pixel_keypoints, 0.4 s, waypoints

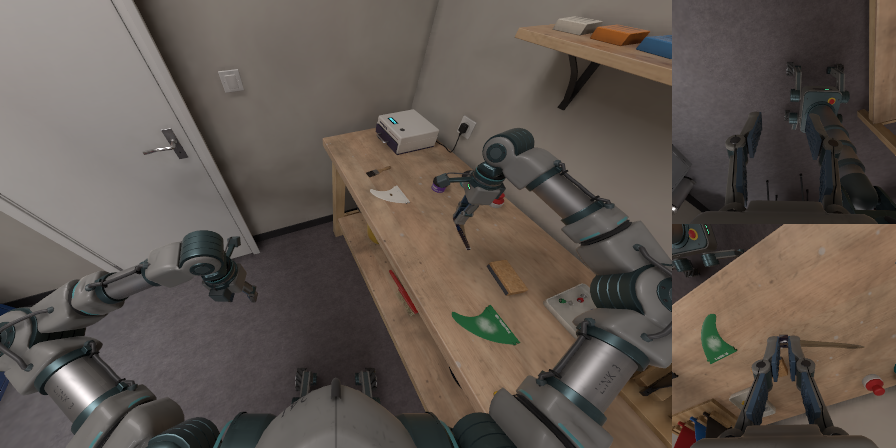R 350 -20 631, -1 62 78, 12 -77 62, 9. L -247 189 586, 0 62 78, 100 1 0, 50. Base. Head 0 51. Camera 1585, 0 -62 -78

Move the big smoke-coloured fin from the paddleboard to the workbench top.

R592492692583530671583522659 L388576500 B500500500
